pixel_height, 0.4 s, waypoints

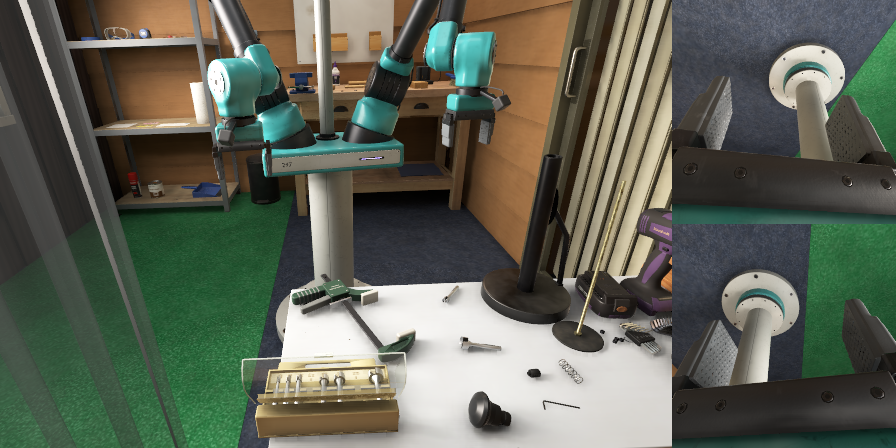R -210 234 809, 0 100 0, -99 0 -16, 94. L 307 200 901, 0 100 0, -99 0 -16, 84. Camera 496, -1 42 91, 100 3 0

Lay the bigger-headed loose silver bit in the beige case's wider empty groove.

R245170262 L470183225485512501500
